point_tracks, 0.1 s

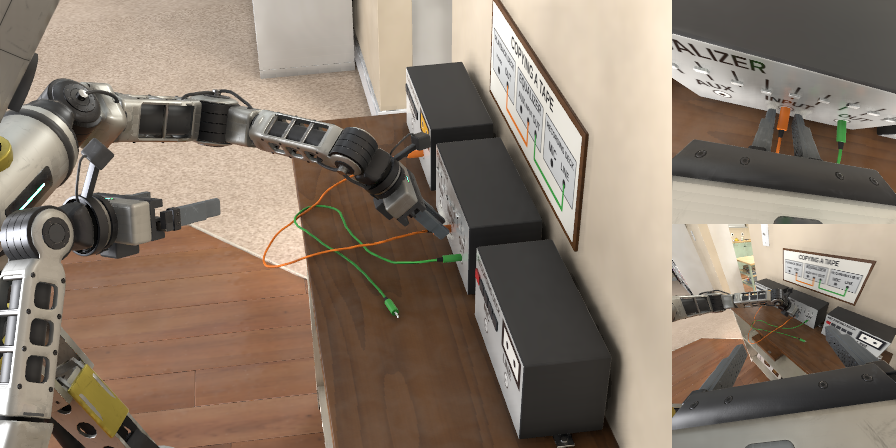R -200 -24 1275, 59 -18 78, 80 9 -59, 110. L 171 3 1716, 69 57 46, 12 53 -84, 24. Camera 1005, -5 -83 -55
0: (99.6, 220.5, 1.181)
1: (138.2, 199.5, 1.313)
2: (212.7, 207.4, 1.236)
10: (389.9, 182.7, 1.662)
11: (440.1, 231.7, 1.698)
12: (434.8, 217.6, 1.735)

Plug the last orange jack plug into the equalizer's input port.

0: (99.2, 220.5, 1.180)
1: (137.8, 199.5, 1.313)
2: (212.3, 207.3, 1.236)
10: (389.0, 181.9, 1.661)
11: (439.6, 232.3, 1.694)
12: (433.4, 215.7, 1.738)
